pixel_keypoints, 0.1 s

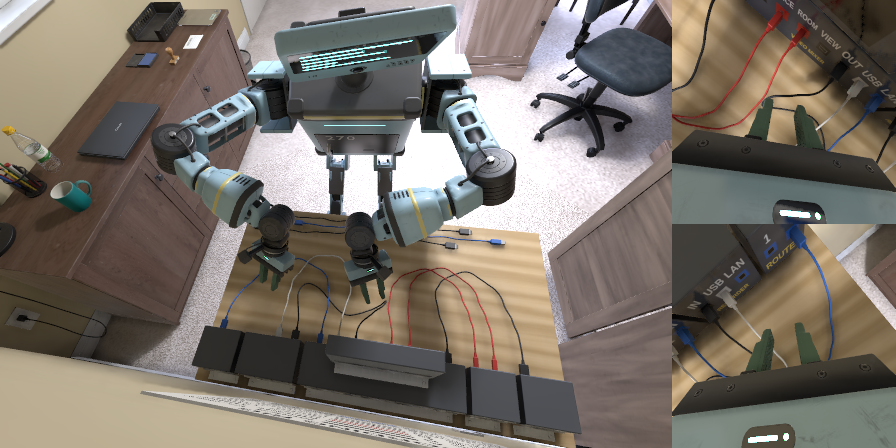R -187 162 882, -21 80 56, -81 -47 35, 31. L 102 191 840, 23 84 49, -95 30 -8, 31. Base. Camera 932, -8 -50 -86

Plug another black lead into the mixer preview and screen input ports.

R437524517436577519425560521 L538541514540598512557585517 B500500500
